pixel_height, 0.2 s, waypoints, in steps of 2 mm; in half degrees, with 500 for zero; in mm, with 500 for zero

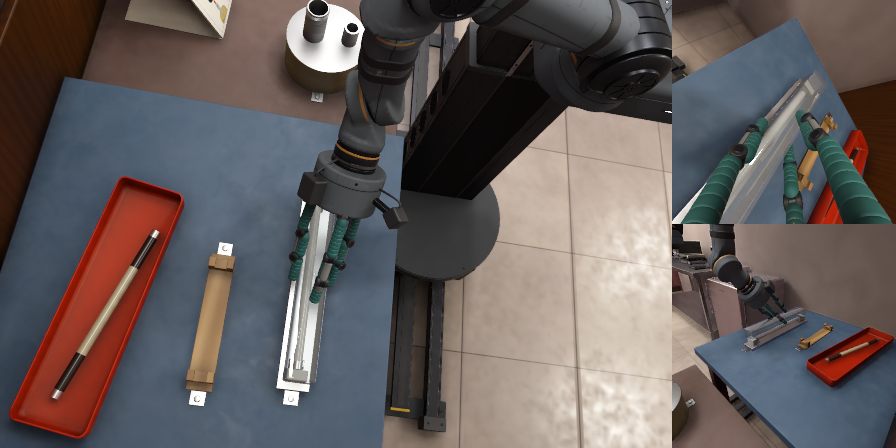R 100 833 209, -18 73 -66, 2 -67 -74, 52. Camera 1754, 15 93 34, 99 -16 0

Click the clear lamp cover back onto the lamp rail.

R312279460499500500496
